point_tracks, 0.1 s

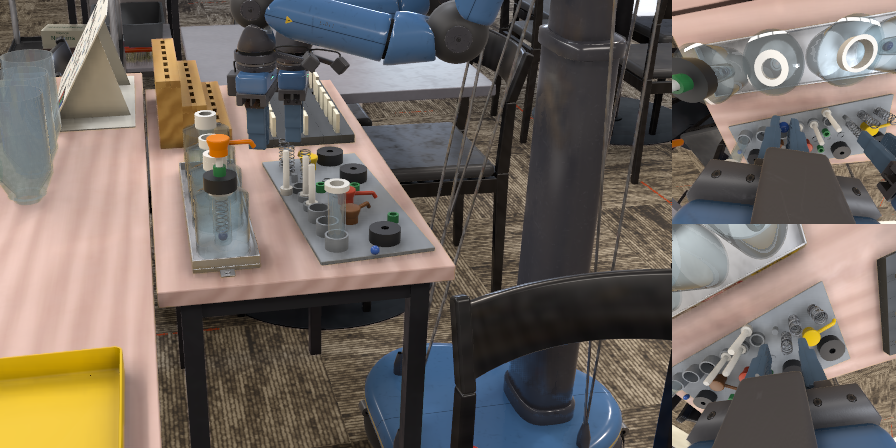R -78 -174 1746, -1 90 43, 4 -43 90, 40. L -128 -141 1555, 0 90 43, 13 -43 89, 14. Base. Camera 697, 1 -90 -43
0: (292.7, 67.2, 1.695)
1: (292.0, 135.2, 1.719)
2: (294.6, 124.5, 1.773)
10: (255.3, 68.5, 1.503)
11: (259.9, 135.0, 1.571)
12: (255.8, 142.1, 1.540)
base: (0.000, 0.000, 0.000)

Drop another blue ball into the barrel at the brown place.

0: (302.2, 71.7, 1.698)
1: (300.2, 139.5, 1.722)
2: (305.0, 128.7, 1.776)
10: (227.8, 65.3, 1.491)
11: (232.8, 133.1, 1.557)
12: (228.6, 139.5, 1.528)
